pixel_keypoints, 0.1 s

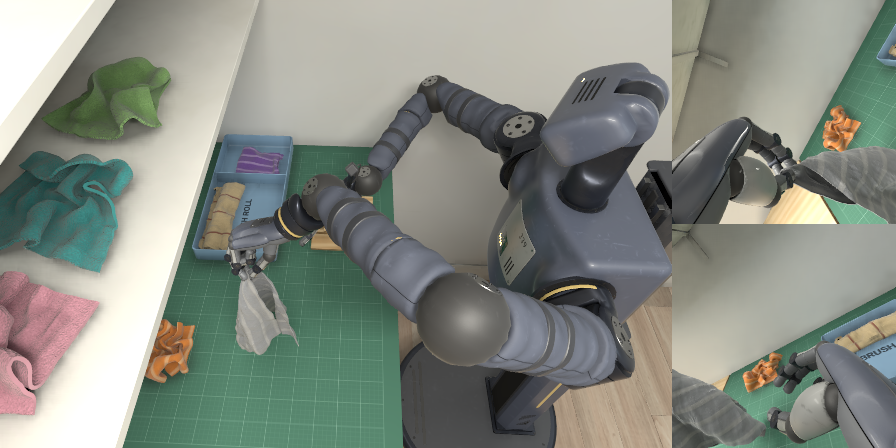R -94 32 1101, -36 89 -28, -92 -30 24, 23, tips 15 28 124, 23 66 125, 6 66 125, -10 40 66, -21 39 60. L -153 87 848, -21 85 48, 95 30 -11, 0, tips 16 -44 122, 24 -55 124, 6 -53 124, -10 -43 56, -22 -42 51. Base. Camera 1840, 0 -63 -78

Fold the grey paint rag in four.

R478452500468525499449514501t500500500i500500500m500500500l500500500 L423485500419574500408569500t500495498i499503499m500502499r500501500l500500500 B500500500
